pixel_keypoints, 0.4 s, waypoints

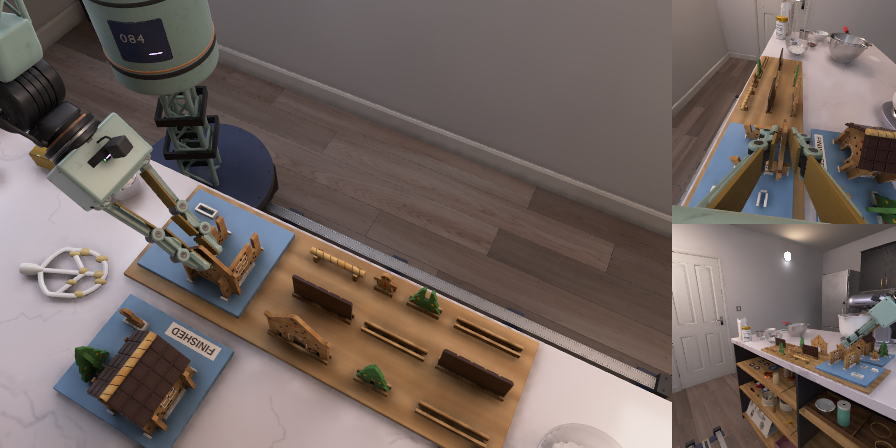R -218 44 895, 64 67 38, -47 73 -48, 21. Base. Camera 892, 0 -55 -84

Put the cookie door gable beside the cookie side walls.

R307462496372521498356554495 B500500500
